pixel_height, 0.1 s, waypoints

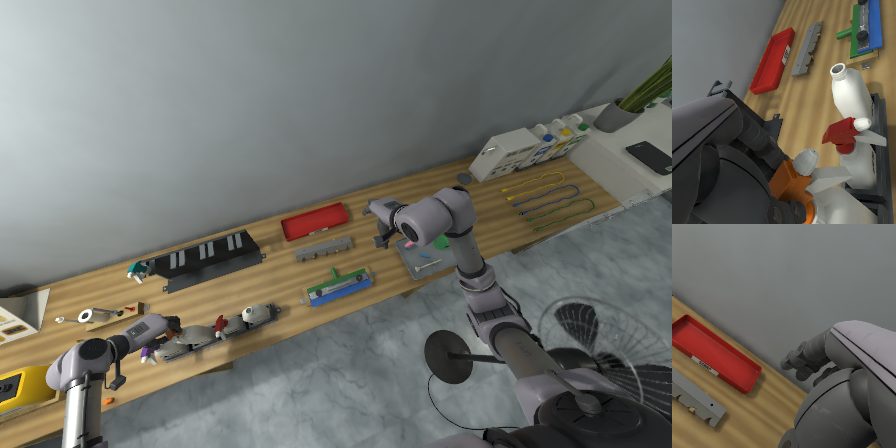R 114 565 299, 0 100 0, -35 0 94, 96, tips 15 -12 123, 26 105 124, 5 106 125, -16 106 122, -40 102 103. L -520 795 39, -1 100 0, -56 -1 -83, 10, tips 15 -32 124, 21 -58 126, 5 -57 125, -12 -42 56, -28 -40 51. Base. Camera 1040, 0 88 48, 100 0 0

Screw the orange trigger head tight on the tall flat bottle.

R375227475 L173333242500581500490t505463481i498521491m500517491r500500500l500500500 B500500500
